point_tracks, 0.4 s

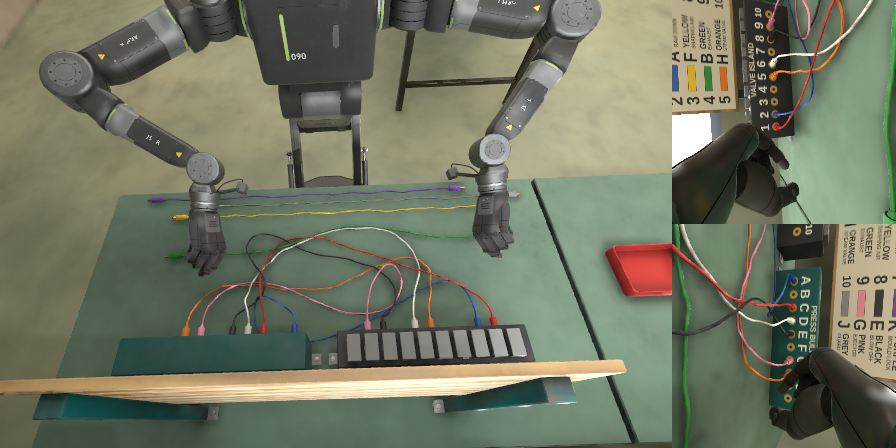R -315 97 787, -54 75 39, 61 67 -43, 9, tips 15 30 125, 15 64 125, 6 44 74, -10 41 66, -22 39 60. L 379 55 787, 60 71 37, 59 -70 41, 9, tips 15 -29 124, 15 -64 125, 6 -43 74, -10 -40 66, -22 -39 60. Base. Camera 809, -3 -50 -87
0: (219.4, 226.4, 0.740)
1: (195.3, 260.5, 0.793)
2: (200.8, 269.6, 0.781)
3: (0.015, 0.030, 0.125)
4: (0.015, 0.064, 0.125)
5: (0.006, 0.044, 0.074)
6: (-0.010, 0.041, 0.066)
7: (-0.022, 0.039, 0.060)
10: (476.7, 209.1, 0.742)
11: (502.3, 242.5, 0.793)
12: (497.3, 251.8, 0.781)
13: (0.015, -0.029, 0.124)
14: (0.015, -0.064, 0.125)
15: (0.006, -0.043, 0.074)
16: (-0.010, -0.040, 0.066)
17: (-0.022, -0.039, 0.060)
base: (0.000, 0.000, 0.000)

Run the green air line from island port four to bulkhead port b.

0: (205.5, 225.5, 0.761)
1: (181.1, 249.4, 0.826)
2: (182.6, 259.8, 0.811)
3: (0.015, 0.029, 0.124)
4: (0.015, 0.064, 0.126)
7: (-0.021, 0.039, 0.060)
10: (473.2, 205.7, 0.766)
11: (499.7, 229.3, 0.827)
12: (498.5, 239.4, 0.813)
13: (0.015, -0.030, 0.124)
14: (0.015, -0.065, 0.126)
15: (0.006, -0.044, 0.074)
16: (-0.010, -0.040, 0.065)
17: (-0.021, -0.039, 0.060)
